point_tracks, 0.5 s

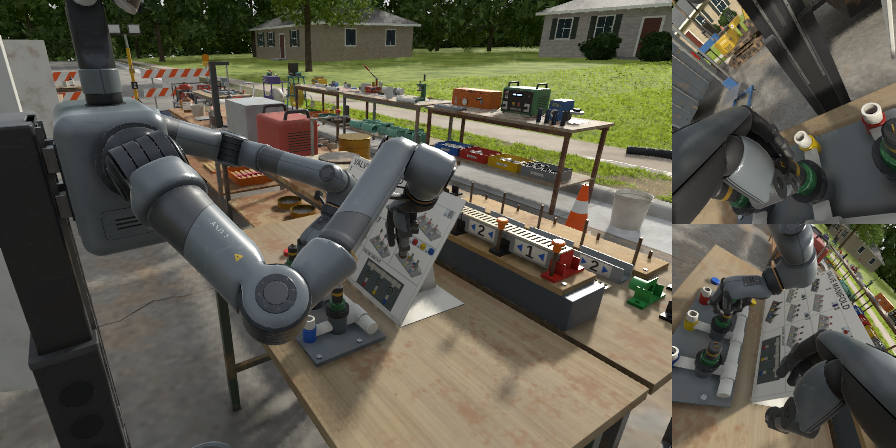R 134 46 885, 0 92 39, -12 -39 91, 37, tips 16 20 123, 26 74 124, 6 74 125, -13 40 66. L -62 108 1104, 0 92 39, 66 -29 69, 18, tips 18 -29 123, 25 -63 125, 6 -65 125, -14 -42 56. Base. Camera 665, 0 -92 -39
0: (401.7, 190.9, 0.839)
1: (401.9, 250.6, 0.859)
2: (394.7, 238.9, 0.911)
3: (0.016, 0.020, 0.123)
4: (0.026, 0.074, 0.124)
5: (0.006, 0.074, 0.125)
6: (-0.013, 0.040, 0.066)
10: (310.5, 222.0, 1.057)
11: (316.5, 261.2, 1.117)
12: (306.5, 266.3, 1.090)
13: (0.018, -0.029, 0.123)
14: (0.025, -0.063, 0.125)
15: (0.006, -0.065, 0.125)
16: (-0.014, -0.042, 0.056)
base: (0.000, 0.000, 0.000)

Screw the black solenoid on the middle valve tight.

0: (402.1, 191.0, 0.839)
1: (402.2, 250.7, 0.860)
2: (395.0, 238.9, 0.912)
4: (0.026, 0.074, 0.125)
6: (-0.013, 0.041, 0.066)
10: (312.1, 221.5, 1.057)
11: (316.3, 261.7, 1.112)
12: (309.7, 264.6, 1.097)
13: (0.018, -0.051, 0.116)
14: (0.024, -0.050, 0.121)
15: (0.006, -0.052, 0.120)
16: (-0.014, -0.043, 0.056)
